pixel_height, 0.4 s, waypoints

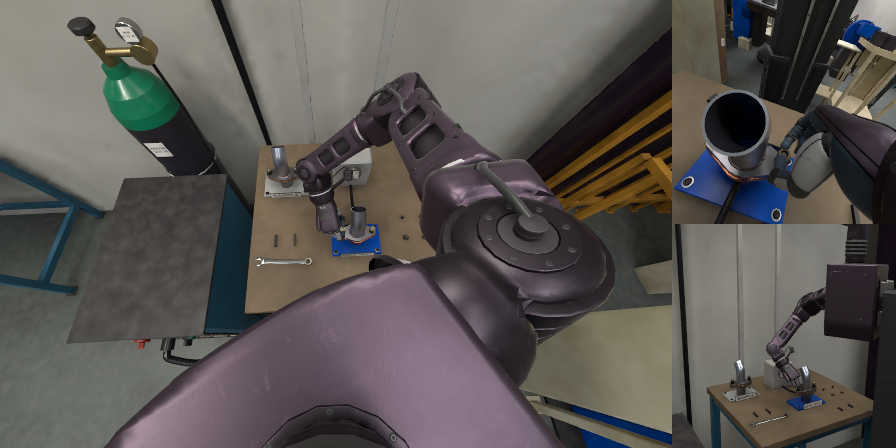R 21 647 267, 41 91 -1, -5 1 -100, 4, tips 15 26 90, 15 48 92, 5 37 57, -8 34 51, -18 34 46. Base. Head -32 66. Camera 735, 0 91 41, 100 0 0

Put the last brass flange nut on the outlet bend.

R343230087499501500513t500492501i499510499m500500502r500500501l500500500 B500500500 E501500
